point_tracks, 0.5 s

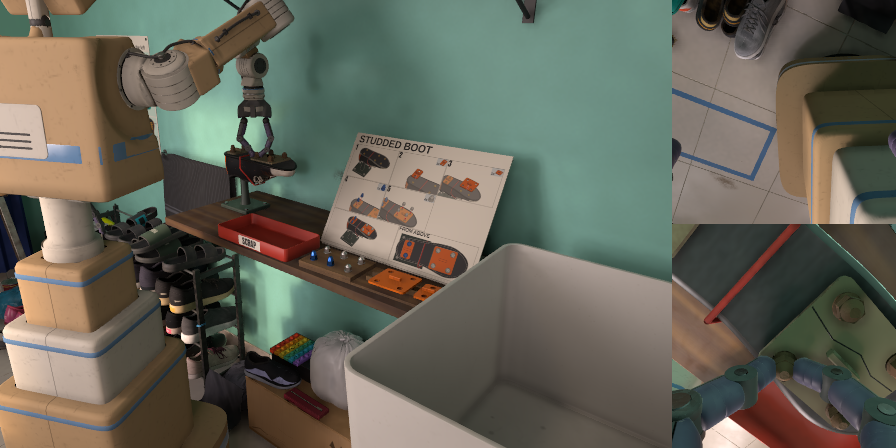R -224 -202 1475, 0 94 35, 100 -1 4, 8, tips 0 -12 145, 0 12 146. L -743 9 1518, 0 94 35, 97 9 -24, 126, tips 0 75 146, 0 -74 147. Base. Camera 1269, 0 -94 -35
0: (253.5, 108.1, 1.433)
1: (250.7, 151.3, 1.474)
2: (260.6, 151.2, 1.476)
3: (0.000, -0.012, 0.145)
4: (0.000, 0.012, 0.146)
10: (72.0, 186.4, 1.477)
11: (100.8, 228.6, 1.501)
12: (57.9, 223.8, 1.536)
13: (0.000, 0.075, 0.146)
14: (0.000, -0.074, 0.147)
base: (0.000, 0.000, 0.000)

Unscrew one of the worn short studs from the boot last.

0: (253.2, 107.6, 1.432)
1: (249.7, 150.2, 1.481)
2: (260.8, 151.5, 1.467)
3: (0.000, -0.017, 0.146)
4: (0.000, 0.017, 0.147)
10: (71.9, 186.4, 1.477)
11: (100.7, 228.6, 1.501)
12: (57.9, 223.9, 1.536)
